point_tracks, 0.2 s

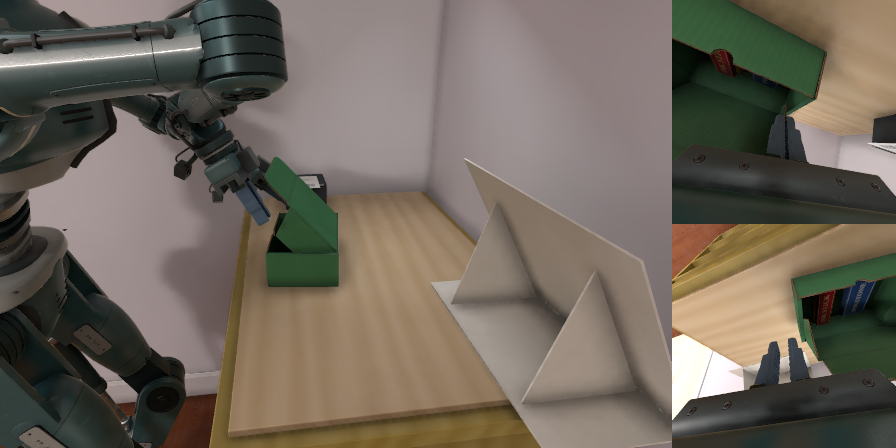R -131 -16 755, 48 81 34, -1 -38 92, 13. L -111 -54 988, 78 56 27, -13 -27 95, 1. Base. Camera 1237, 0 -92 -39
0: (222.0, 155.4, 0.715)
1: (259.2, 217.7, 0.740)
2: (262.1, 210.8, 0.771)
10: (243.0, 168.5, 0.956)
11: (286.6, 198.4, 0.998)
12: (286.8, 200.5, 0.978)
base: (0.000, 0.000, 0.000)

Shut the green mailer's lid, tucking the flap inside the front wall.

0: (242.7, 124.9, 0.706)
1: (270.8, 192.7, 0.736)
2: (273.2, 186.4, 0.766)
10: (243.1, 168.9, 0.957)
11: (286.4, 199.1, 0.999)
12: (286.7, 201.1, 0.980)
